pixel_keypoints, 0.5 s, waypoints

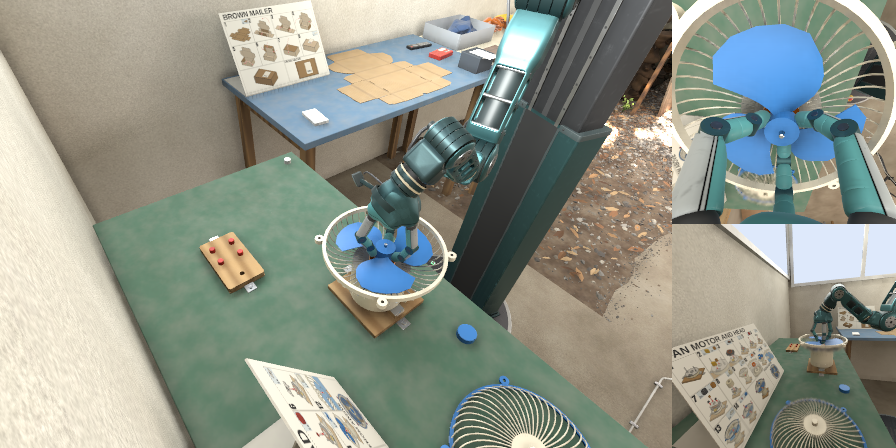R 100 47 737, -5 72 69, 97 -14 21, 32, tips 0 -27 152, 20 11 152, -20 12 152. Base. Camera 1479, 5 -72 -69

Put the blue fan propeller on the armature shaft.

R558465500536537499562531501t500497500i502501500m498502500 B500500500
